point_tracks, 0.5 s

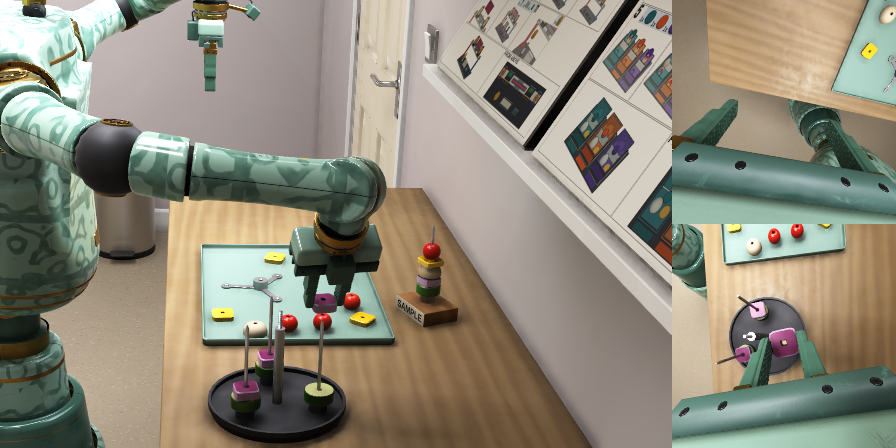R -16 98 1470, -15 68 72, 97 -5 26, 32. L -252 -291 2154, -5 94 34, 12 34 -93, 110. Base. Camera 771, 5 -94 -34
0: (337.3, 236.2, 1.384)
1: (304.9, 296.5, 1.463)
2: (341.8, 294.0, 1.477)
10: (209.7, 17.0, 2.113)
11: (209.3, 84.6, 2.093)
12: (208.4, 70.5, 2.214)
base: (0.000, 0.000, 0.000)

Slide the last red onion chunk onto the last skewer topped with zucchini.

0: (335.2, 242.0, 1.374)
1: (306.3, 302.4, 1.455)
2: (336.4, 300.3, 1.465)
10: (209.8, 17.1, 2.113)
11: (209.3, 84.8, 2.093)
12: (208.4, 70.6, 2.215)
